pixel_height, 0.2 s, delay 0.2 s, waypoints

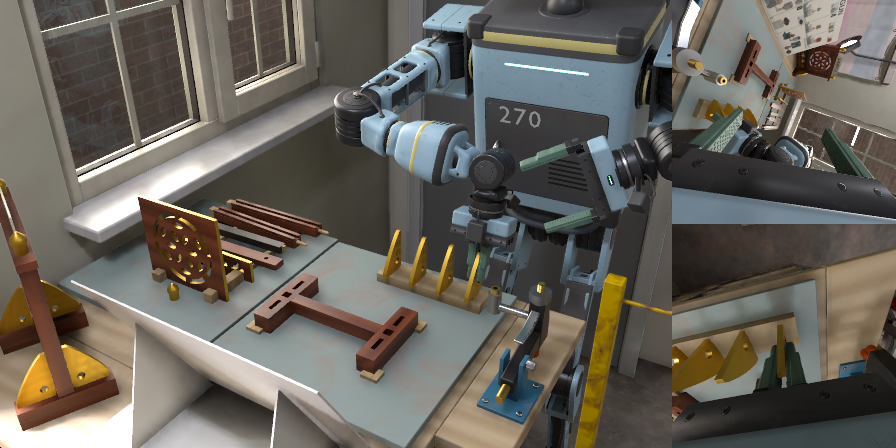R 238 740 1106, -12 98 -18, 83 0 -56, 7. L 308 515 987, -90 41 16, -40 -91 7, 110. Base. Camera 824, -2 49 87, 100 5 0

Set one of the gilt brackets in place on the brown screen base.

R472252140493500491493 L540195309500500500500 B500500500
